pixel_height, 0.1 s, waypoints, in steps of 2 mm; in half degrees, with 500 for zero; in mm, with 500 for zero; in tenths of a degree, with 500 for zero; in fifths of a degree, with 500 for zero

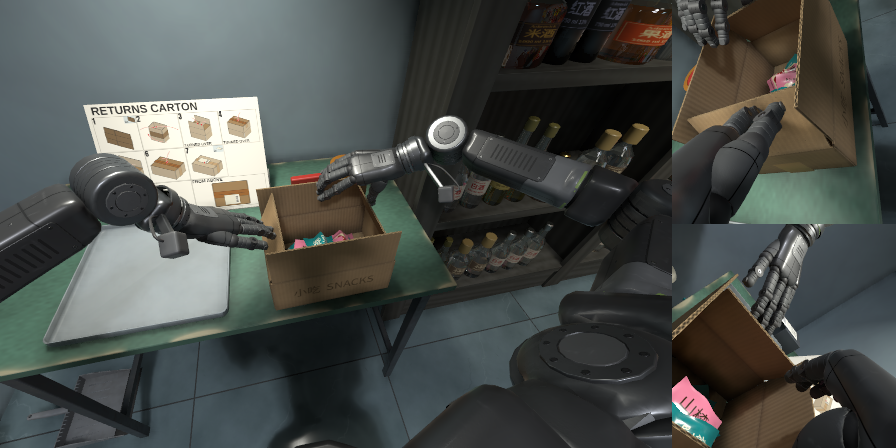R 39 401 471, -40 89 20, -91 -35 -23, 96, tips 14 -15 121, 21 106 124, 4 107 125, -13 107 122, -28 104 102. L -186 431 317, -9 99 -8, -71 -12 -70, 29, tips 55 -104 74, 27 -143 97, 4 -153 103, -18 -145 98, -39 -121 88. Base. Head -32 42. Camera 1353, 3 71 70, 100 -4 0

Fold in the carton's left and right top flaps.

R347198476499501501500t500499499i500500500m500500500r500499500 L225263461500501499502t501500500i501498498m502498496r500500500l499498497 B500500500 E503501
